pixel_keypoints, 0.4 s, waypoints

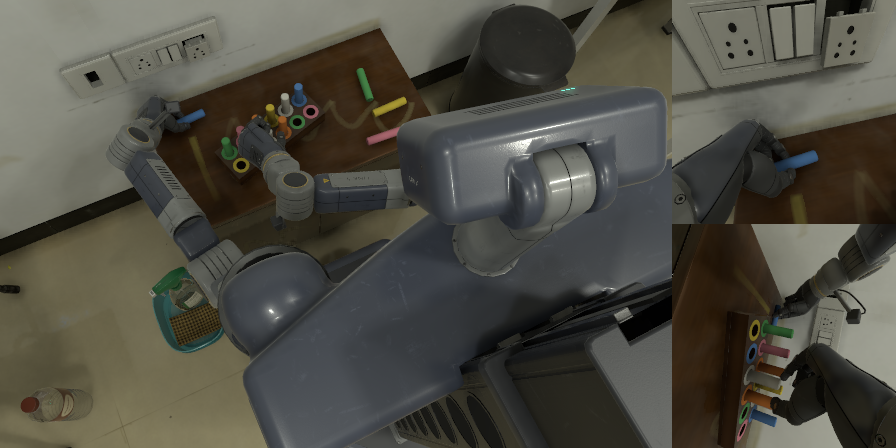R -138 -188 1098, 22 -57 79, -96 -29 5, 15, tips 15 26 124, 15 69 125, 7 44 74, -10 41 65, -21 39 59. L -347 -233 1193, 40 4 92, 52 81 -26, 4, tips 15 -33 124, 16 -61 125, 7 -44 66, -10 -41 58, -21 -40 53. Base. Camera 1479, 4 -32 -95

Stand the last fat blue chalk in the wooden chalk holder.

R418346486455347495444335498t500499500i500500500m500500500r500500500l500500499 L308324492348348494344339492t501492498i501507498m500499498r500499499l500499499
